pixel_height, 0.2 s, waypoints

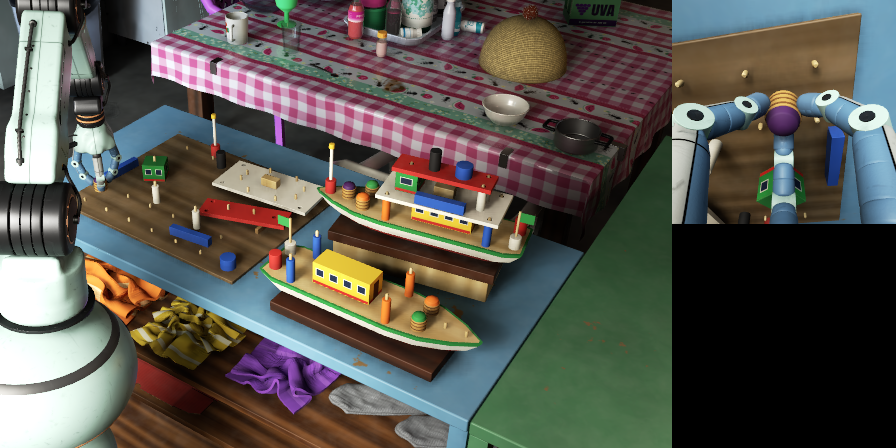R -503 1060 1665, 0 100 1, -31 -1 95, 25, tips 0 -21 146, 17 10 146, -17 10 146. Base. Camera 1124, 1 57 82, 100 -3 0

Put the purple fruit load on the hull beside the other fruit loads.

R114180081500502500485t500506498i492496497m508496497 B500500500
